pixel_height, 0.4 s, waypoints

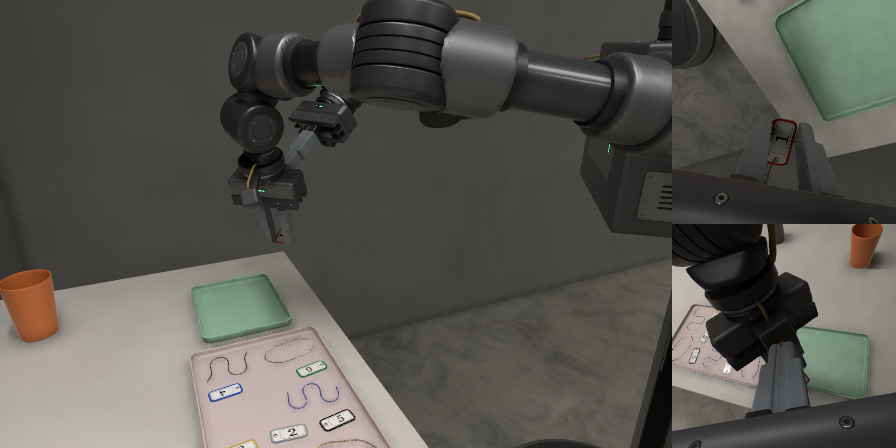R -80 178 770, -56 60 -57, -71 0 70, 0. L -101 296 739, 10 95 30, -95 0 32, 22. Camera 441, -1 35 94, 100 2 0

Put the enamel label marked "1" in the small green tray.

R290164257500500500501 L280233145500500500497
